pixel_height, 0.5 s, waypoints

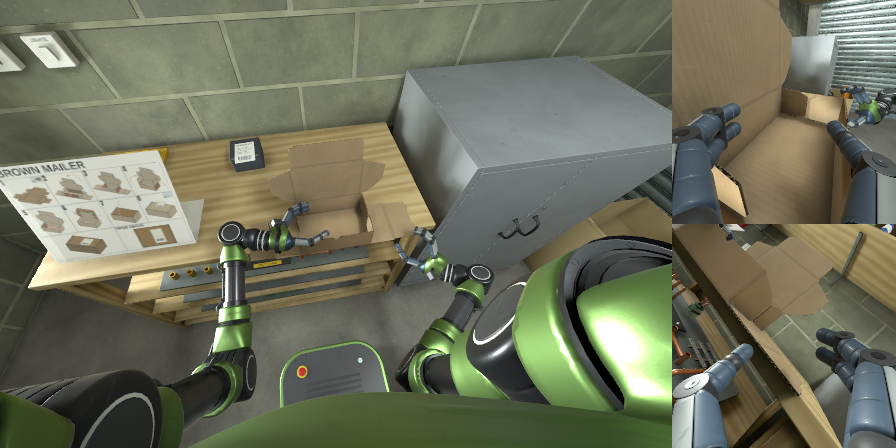R 237 674 382, -69 -33 64, 55 -81 18, 69, tips 0 -44 145, 12 43 147, -12 43 146. L -68 605 412, 82 5 57, 56 8 -82, 95, tips 0 57 146, 12 -55 147, -12 -56 147. Base. Head -10 57. Camera 694, 0 84 55, 100 0 0

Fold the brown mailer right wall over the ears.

R415235000473519534499t500500500i500500500m500500500 L313220083503500498499t500499499i500499500m500501500 B500500500
